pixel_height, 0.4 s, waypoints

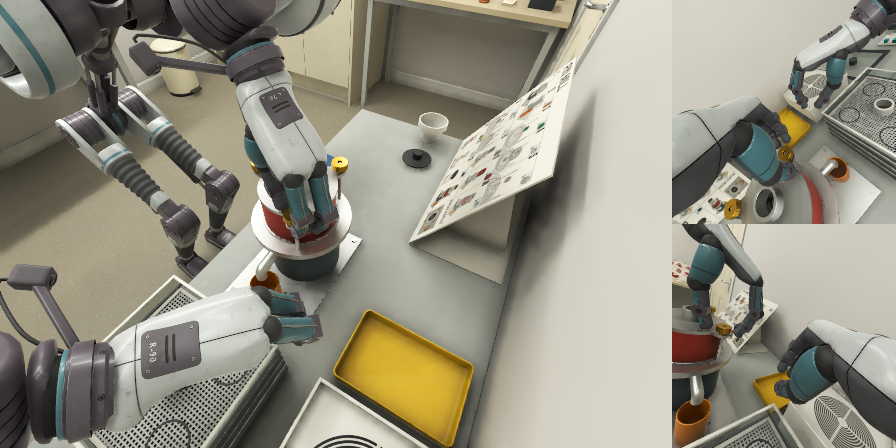R -63 360 135, 36 88 32, 89 -43 16, 15, tips 21 40 153, 30 76 154, 6 75 154. L -59 321 285, -1 100 -1, -66 0 75, 37, tips 21 -29 153, 34 -86 154, 9 -86 154. Base. Camera 540, 0 77 63, 100 -1 0

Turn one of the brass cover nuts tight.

R280328180500500500501t500500500i500500500m500500500 L291211219501422499499t500500500i500499500m500500500 B500500500
